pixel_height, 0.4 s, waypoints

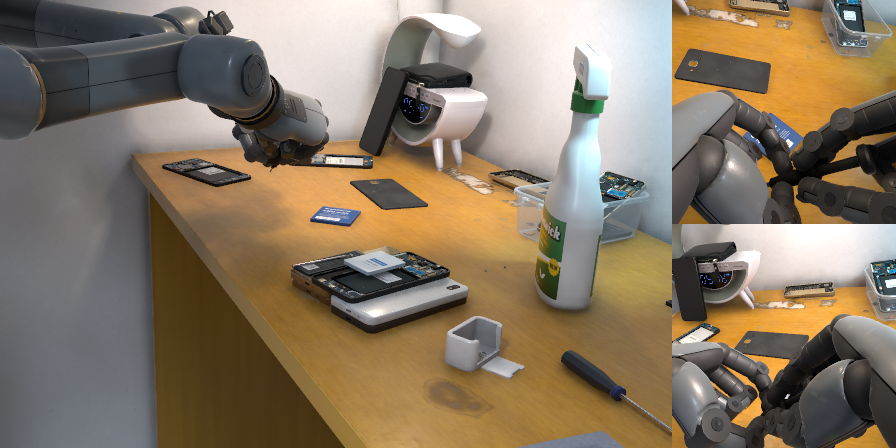R -60 269 1077, -23 71 67, 94 -2 34, 3, tips 17 36 123, 24 56 124, 6 56 125, -13 42 56. L -65 298 1093, 25 71 -66, -76 -27 -59, 0, tips 17 -34 107, 25 -54 109, 6 -45 64, -14 -43 56. Base. Camera 377, 1 32 95, 100 -4 0

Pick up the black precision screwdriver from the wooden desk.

R280147108500500500497t501508498i499495498m500494497r500500500 L277166079t504488494i499510494m500500499r500500500 B500500500
